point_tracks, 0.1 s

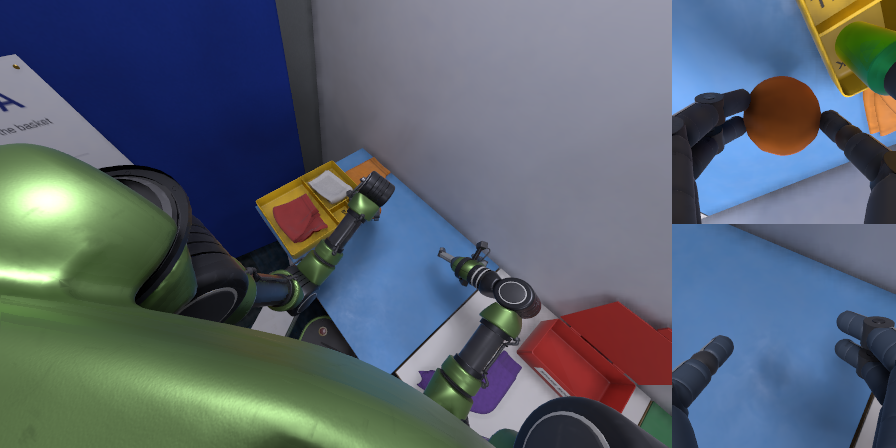R 396 102 725, 26 -19 95, 93 30 -20, 77, tips 0 -48 145, 12 47 147, -12 47 147. L 132 -58 821, 12 43 89, -1 -90 43, 51, tips 0 35 145, 12 -32 146, -12 -35 147. Base. Camera 834, 0 -50 -87
0: (468.4, 268.6, 0.612)
1: (441.7, 249.5, 0.735)
2: (473.0, 259.3, 0.716)
3: (0.000, -0.048, 0.145)
4: (0.012, 0.047, 0.147)
5: (-0.012, 0.047, 0.147)
10: (371.9, 188.6, 0.714)
11: (370.2, 198.9, 0.837)
12: (371.7, 215.8, 0.806)
13: (0.000, 0.035, 0.145)
14: (0.012, -0.032, 0.146)
15: (-0.012, -0.035, 0.147)
base: (0.000, 0.000, 0.000)

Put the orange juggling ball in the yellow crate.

0: (468.4, 268.6, 0.612)
1: (441.6, 249.5, 0.735)
2: (473.0, 259.3, 0.716)
10: (358.7, 187.4, 0.720)
11: (357.8, 201.6, 0.838)
12: (357.9, 214.5, 0.810)
13: (0.000, 0.025, 0.143)
14: (0.012, -0.024, 0.145)
15: (-0.012, -0.026, 0.145)
